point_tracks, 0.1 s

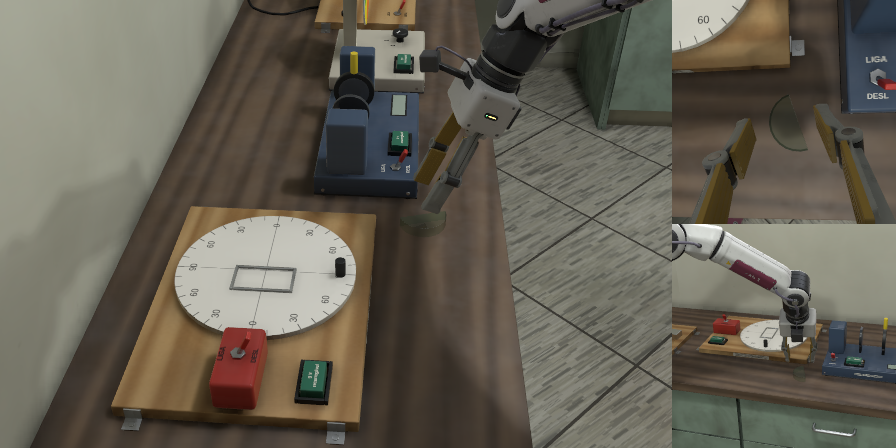R 134 -54 1103, -39 75 54, -8 -61 79, 60. Camera 711, -1 -79 -61
0: (470.7, 115.5, 1.039)
1: (434.6, 201.2, 1.072)
2: (424.8, 169.2, 1.135)

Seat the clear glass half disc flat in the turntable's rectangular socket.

0: (468.8, 131.6, 1.056)
1: (436.7, 217.3, 1.086)
2: (421.9, 185.2, 1.148)
